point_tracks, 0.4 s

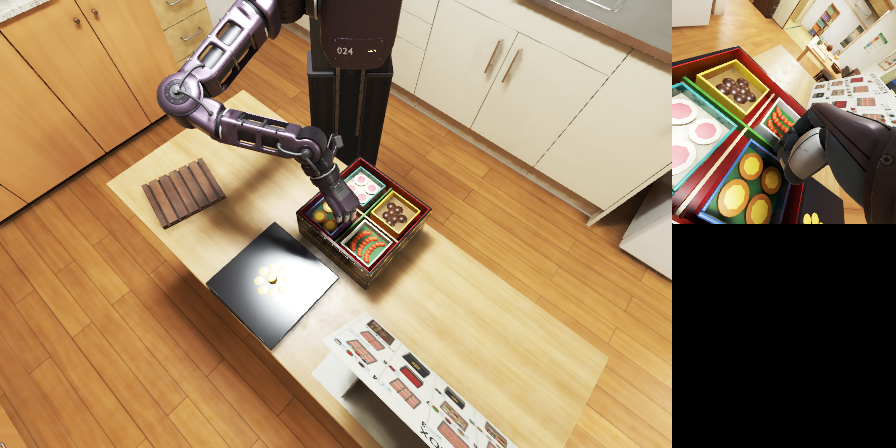R 23 -25 848, -2 46 89, 73 61 -30, 0, tips 18 37 67, 15 40 104, 5 37 63, -9 34 56, -19 33 50. Base. Camera 879, 2 -46 -89
0: (346.8, 184.4, 0.742)
1: (341.4, 209.9, 0.852)
2: (347.6, 215.0, 0.845)
3: (0.018, 0.037, 0.067)
4: (0.015, 0.040, 0.104)
5: (0.005, 0.037, 0.063)
6: (-0.009, 0.034, 0.056)
7: (-0.019, 0.033, 0.050)
base: (0.000, 0.000, 0.000)

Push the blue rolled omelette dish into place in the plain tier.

0: (340.2, 194.5, 0.764)
1: (335.8, 218.1, 0.873)
2: (341.8, 223.1, 0.867)
3: (0.018, 0.037, 0.068)
4: (0.014, 0.041, 0.105)
